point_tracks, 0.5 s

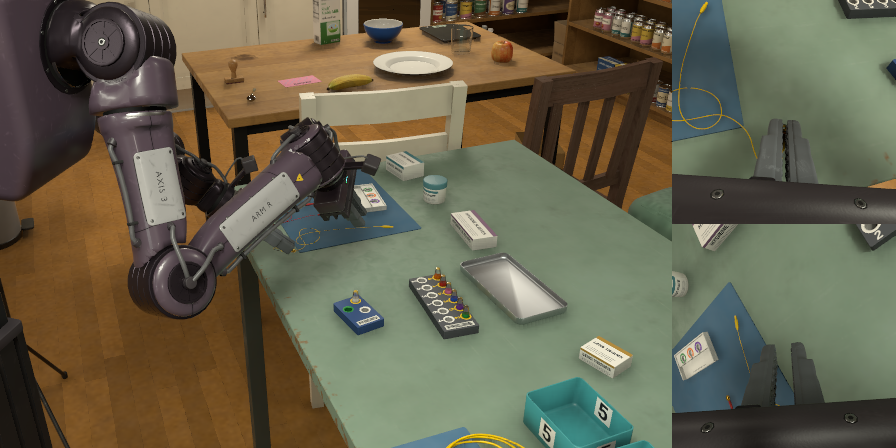R 39 -15 1349, 41 53 74, -14 84 -52, 12. L -90 38 1381, 78 54 33, 5 47 -88, 3. Camera 731, -2 -88 -48
0: (328.9, 175.7, 1.260)
1: (358.5, 207.3, 1.358)
2: (356.2, 222.4, 1.341)
10: (230.9, 207.8, 1.342)
11: (285.4, 246.9, 1.371)
12: (285.5, 240.8, 1.391)

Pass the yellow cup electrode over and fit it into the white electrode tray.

0: (326.0, 174.6, 1.255)
1: (353.4, 203.3, 1.357)
2: (349.9, 219.0, 1.343)
10: (236.1, 192.7, 1.348)
11: (289.8, 232.8, 1.375)
12: (288.5, 229.8, 1.394)
